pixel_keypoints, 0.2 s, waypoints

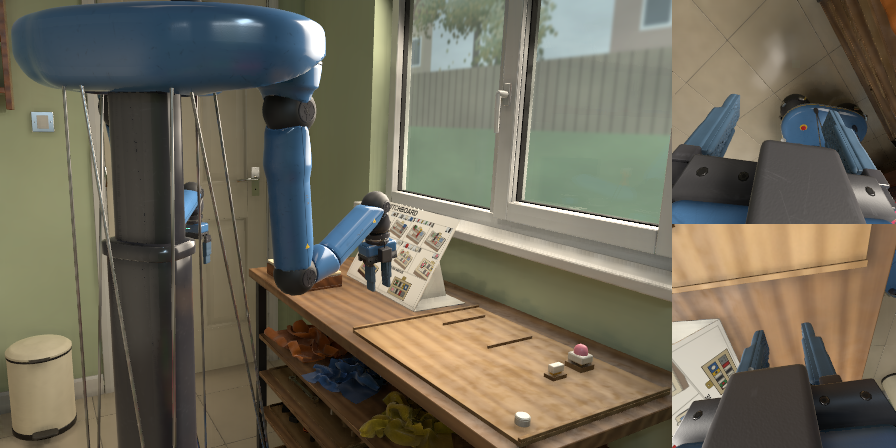R 117 164 1515, 6 95 29, -86 19 -46, 39. L -484 116 1877, -2 98 18, 94 8 -34, 94. Base. Camera 548, 2 -98 -18

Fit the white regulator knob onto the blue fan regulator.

R551532467559593468542600467 L357498500 B500500500
